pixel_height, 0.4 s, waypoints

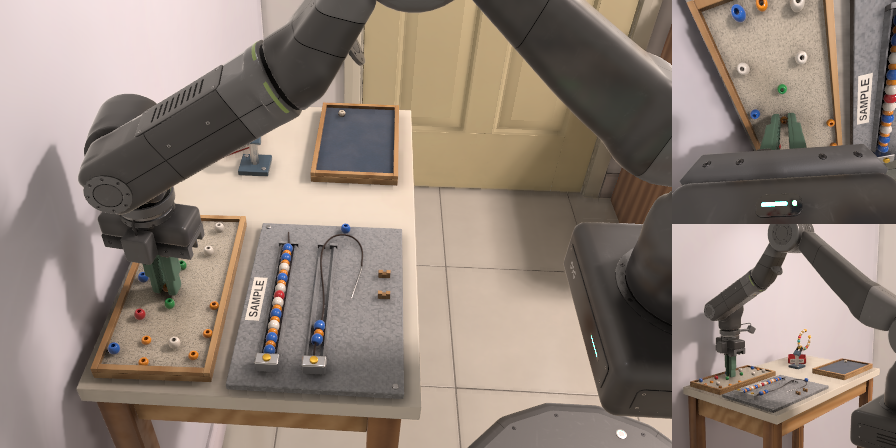R -222 618 594, 0 100 0, 98 0 -22, 11. Base. Camera 637, 0 66 75, 100 0 0

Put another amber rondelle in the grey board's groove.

R208253043500500500497
